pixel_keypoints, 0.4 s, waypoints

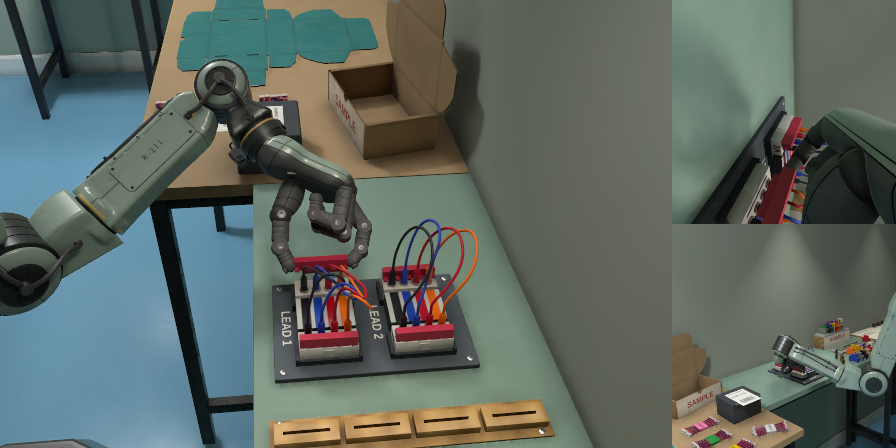R -18 48 837, 4 97 -23, 100 -3 8, 42, tips 20 14 145, 19 96 142, 8 54 76, -13 51 68. Base. Camera 633, 1 -77 -64

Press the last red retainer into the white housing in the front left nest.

R483432496467564498503563496t502529494i504474493m500499500r500500500 B500500500
